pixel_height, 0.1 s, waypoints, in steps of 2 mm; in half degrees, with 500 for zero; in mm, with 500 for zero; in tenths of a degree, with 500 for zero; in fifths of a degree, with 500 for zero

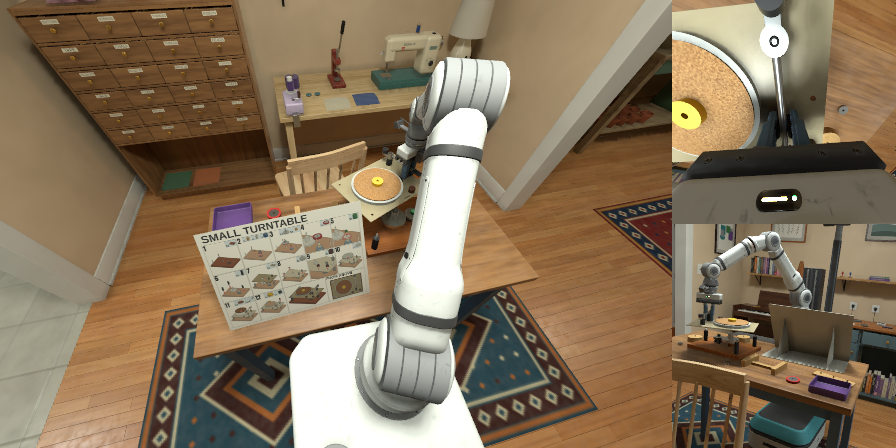R 249 573 681, 1 100 0, 81 -1 59, 18. Base. Head -11 51. Camera 1546, 0 78 62, 100 0 0

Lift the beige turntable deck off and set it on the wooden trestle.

R374164488501453502491 B500500500 E501500
